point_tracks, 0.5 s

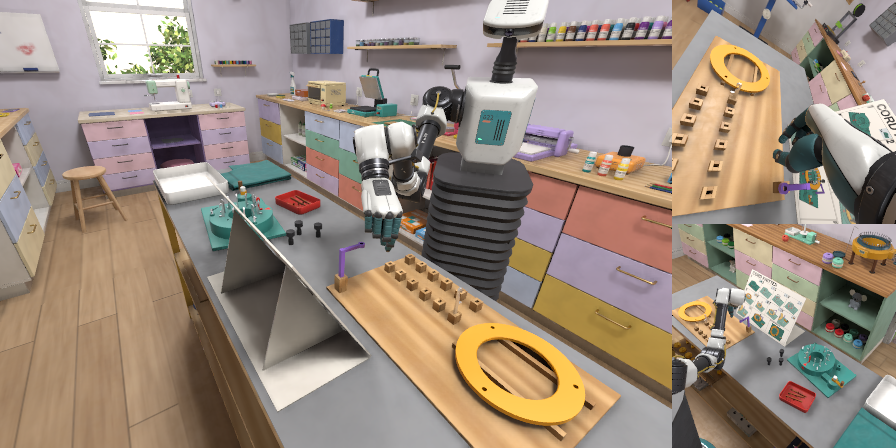R 108 41 703, -1 92 40, 17 39 -90, 3, tips 15 33 125, 16 60 125, 6 44 74, -10 40 66, -21 39 60. Base. Camera 504, 1 -89 -46
0: (389.1, 188.6, 0.655)
1: (383.3, 239.4, 0.713)
2: (386.7, 244.2, 0.692)
3: (0.015, 0.033, 0.125)
4: (0.016, 0.060, 0.125)
5: (0.006, 0.044, 0.074)
6: (-0.010, 0.040, 0.066)
7: (-0.021, 0.039, 0.060)
base: (0.000, 0.000, 0.000)

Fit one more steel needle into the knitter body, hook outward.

0: (454.1, 205.9, 0.588)
1: (442.3, 260.7, 0.645)
2: (451.2, 266.0, 0.626)
3: (0.015, 0.034, 0.125)
7: (-0.021, 0.039, 0.059)
